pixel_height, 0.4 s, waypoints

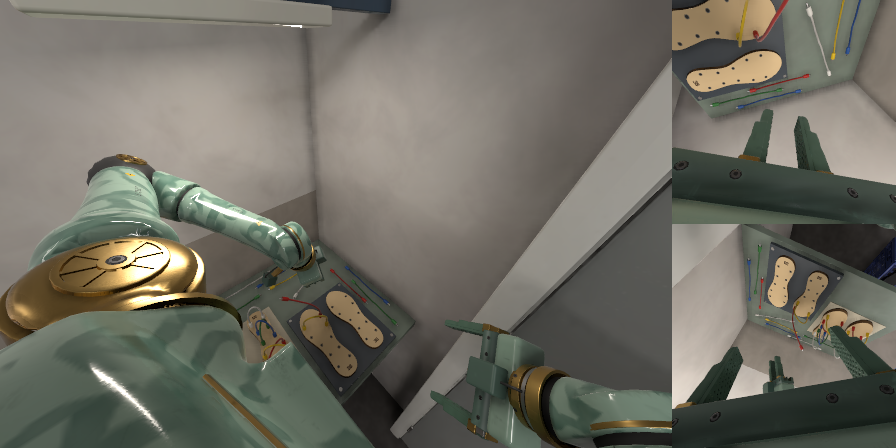R 182 401 143, -31 76 57, -37 45 -81, 100. L -53 482 397, 18 88 44, -36 -36 86, 26. Base. Head 46 39. Camera 771, 0 63 78, 100 0 0

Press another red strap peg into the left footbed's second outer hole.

R447359370501500501500 L313277264489469549500 B500500501
